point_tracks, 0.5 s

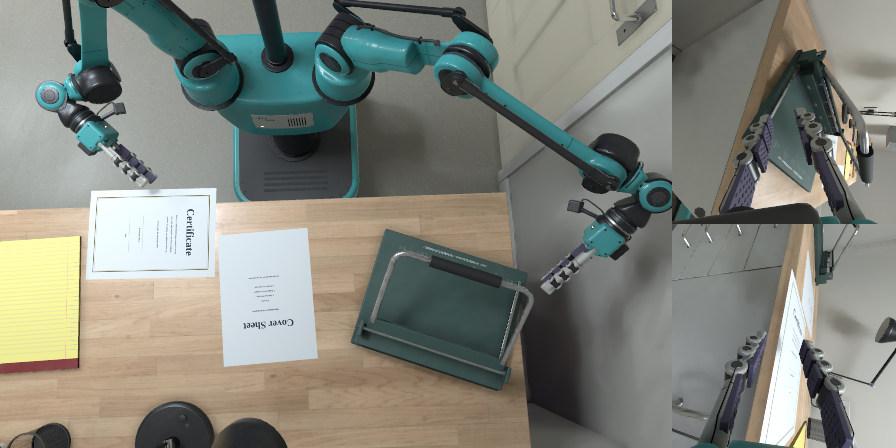R -451 -111 1188, 71 69 17, 0 24 -97, 44. L 453 120 1063, -57 70 43, -38 25 -89, 30. Camera 2076, -1 -17 -98
0: (102.5, 139.2, 1.167)
1: (147.6, 173.8, 1.219)
2: (137.7, 177.9, 1.157)
10: (596.1, 240.8, 1.011)
11: (550.9, 284.2, 1.041)
12: (550.9, 276.0, 1.085)

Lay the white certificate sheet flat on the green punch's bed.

0: (112.0, 153.6, 1.180)
1: (155.1, 189.0, 1.223)
2: (145.3, 190.9, 1.160)
10: (595.9, 241.2, 1.011)
11: (550.7, 284.6, 1.041)
12: (550.7, 276.3, 1.086)
